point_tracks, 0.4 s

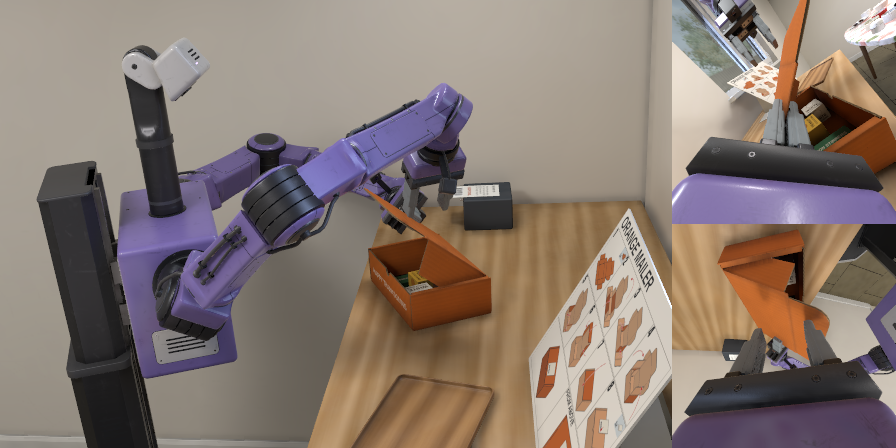R 159 -35 1479, -5 67 74, -95 19 -24, 54. L 150 -8 1672, 8 28 -96, -58 80 18, 8. Base. Camera 742, -10 -93 -36
0: (434.8, 153.1, 1.390)
1: (444.6, 199.1, 1.488)
2: (405.6, 207.0, 1.470)
10: (401.0, 203.7, 1.786)
11: (406.4, 224.7, 1.674)
12: (414.7, 213.5, 1.669)
base: (0.000, 0.000, 0.000)

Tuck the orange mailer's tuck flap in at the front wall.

0: (415.4, 166.6, 1.433)
1: (427.3, 212.7, 1.527)
2: (389.2, 220.4, 1.509)
10: (401.2, 204.4, 1.787)
11: (407.0, 224.7, 1.675)
12: (414.6, 214.7, 1.670)
